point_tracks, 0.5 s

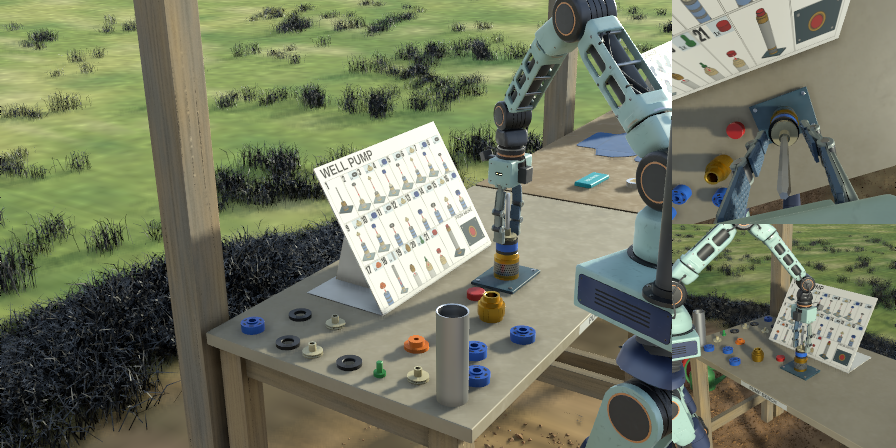R 406 15 1995, 3 93 36, 67 -29 68, 57. Base. Camera 1656, -4 -94 -35
0: (508.4, 181.1, 1.952)
1: (497.4, 234.0, 1.968)
2: (514.8, 224.5, 2.021)
base: (0.000, 0.000, 0.000)

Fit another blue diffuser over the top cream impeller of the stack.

0: (518.6, 174.8, 1.871)
1: (506.8, 231.6, 1.878)
2: (528.1, 219.6, 1.944)
